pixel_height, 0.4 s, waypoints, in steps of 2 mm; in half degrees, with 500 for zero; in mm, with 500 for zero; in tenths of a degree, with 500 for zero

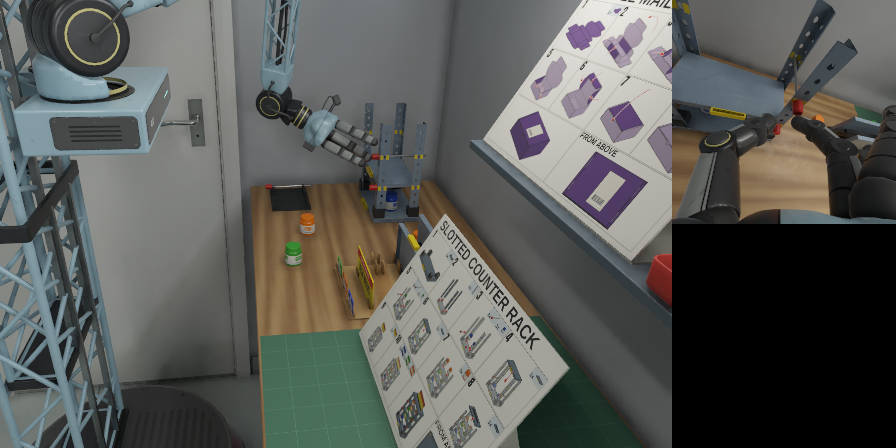R 86 518 1431, 86 51 -8, 13 -36 -92, 19, tips 0 -23 176, 30 124 157, 0 20 178, -30 122 159. Base. Camera 1509, 1 45 89, 100 -3 0

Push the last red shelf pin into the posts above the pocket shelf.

R359155495500500500501t500500500i500500500m500501500r500503497 B500500500
